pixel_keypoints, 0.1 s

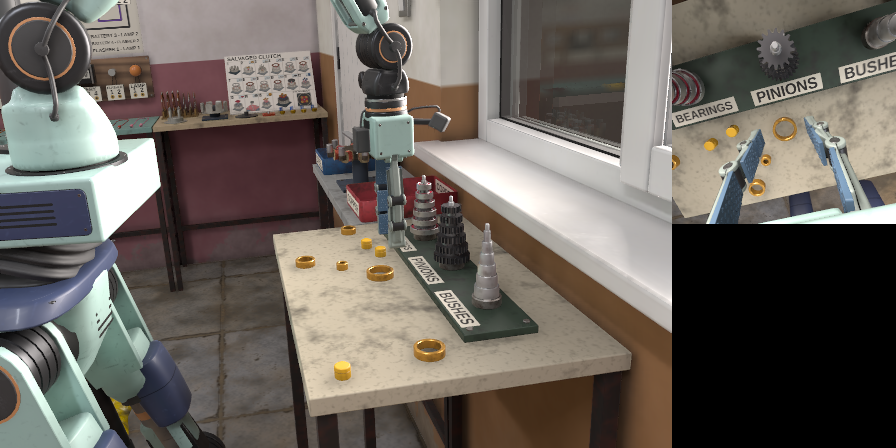R 88 6 1029, 6 95 30, 16 29 -94, 61. Base. Camera 1206, -6 -95 -30

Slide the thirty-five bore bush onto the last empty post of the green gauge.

R541423510538520511551545508 B500500500
